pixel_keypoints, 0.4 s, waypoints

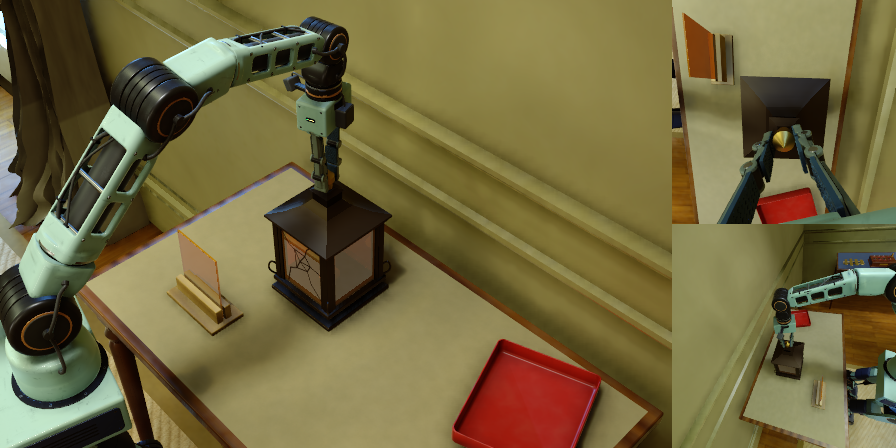R -17 -91 1580, 2 75 66, 49 -58 65, 28. Base. Camera 1285, -2 -75 -66

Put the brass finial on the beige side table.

R487346500484435502494416499 B500500500
